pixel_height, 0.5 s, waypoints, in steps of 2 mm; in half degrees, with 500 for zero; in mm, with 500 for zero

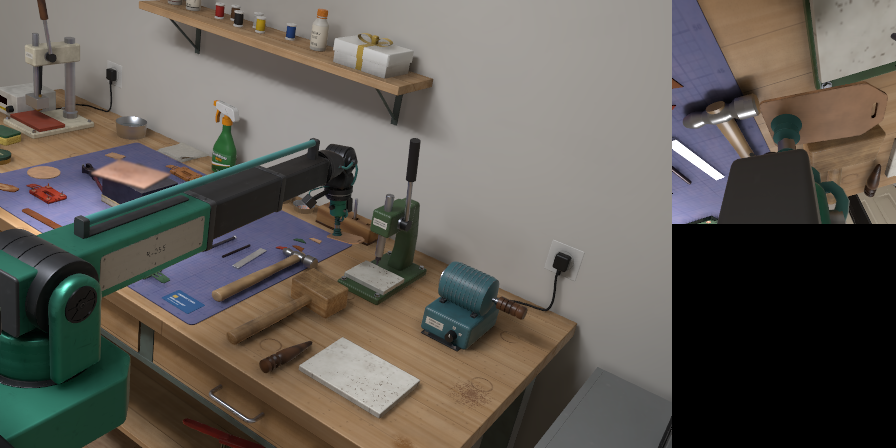R 123 807 1636, 12 99 -9, 79 -15 -59, 0. Camera 1792, 6 43 90, 99 -15 0

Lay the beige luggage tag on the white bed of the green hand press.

R346257463502500504500
